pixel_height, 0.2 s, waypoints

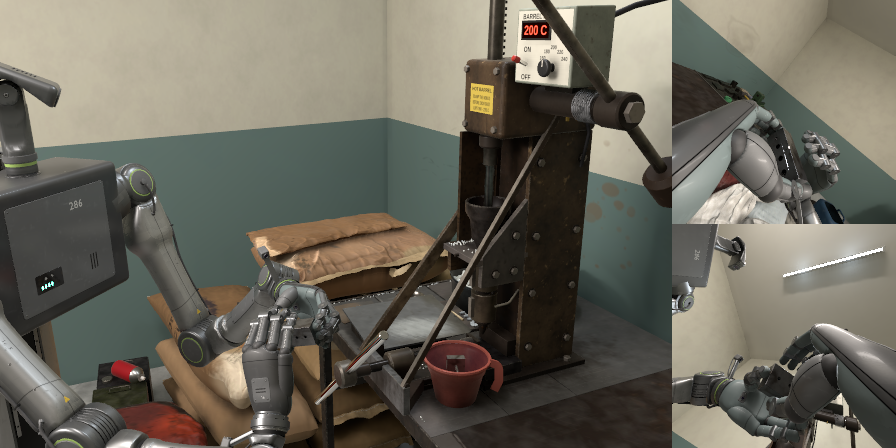R -119 541 1054, 29 -18 94, -31 -95 -9, 58, tips 18 17 148, 24 93 149, 5 93 149, -15 93 145, -32 95 130. L -97 537 1063, -25 18 -95, -94 20 28, 85, tips 14 -6 148, 24 -109 149, 4 -110 149, -15 -103 145, -32 -105 130. Camera 817, -1 30 95, 100 3 0

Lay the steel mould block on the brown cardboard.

R279332276500500499500t500501500i500500500m500500500r500500500l500500500 L291326282500500500485t508452492i500527499m501518498r500500500l500499500
